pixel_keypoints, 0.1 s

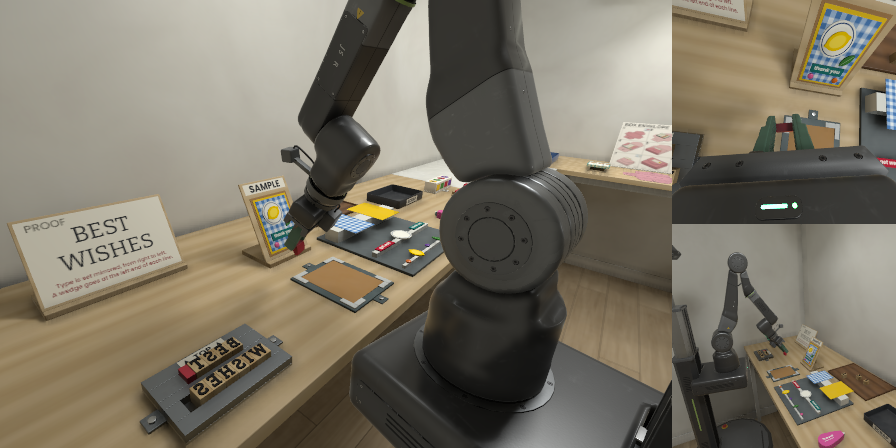R -77 29 661, -43 62 65, 47 -46 75, 23. Base. Camera 380, 4 -93 -37

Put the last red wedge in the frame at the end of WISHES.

R479462480447533480453526456 B500500500
